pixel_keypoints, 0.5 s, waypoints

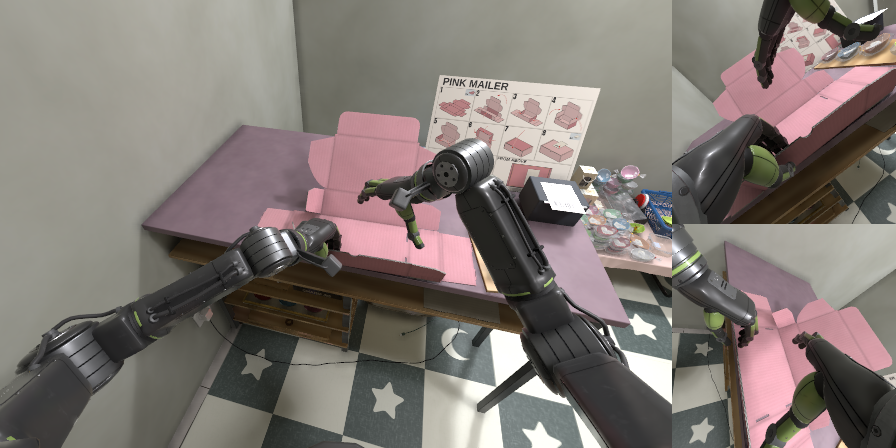R 109 2 619, 0 71 70, -59 -57 58, 96, tips 15 -36 106, 21 130 107, 4 131 108, -13 131 104, -31 125 83. L -9 69 663, 24 54 80, -38 81 -44, 12, tips 15 -33 124, 21 -61 125, 4 -60 125, -12 -61 122, -28 -63 109. Base. Head 3 46. Camera 1368, 0 -71 -71

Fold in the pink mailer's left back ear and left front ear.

Rt500500500i500500500m500500500r500500500 L479501500493549504497538496t500492500i500509500m500509500r500509500l500509500 B500500500
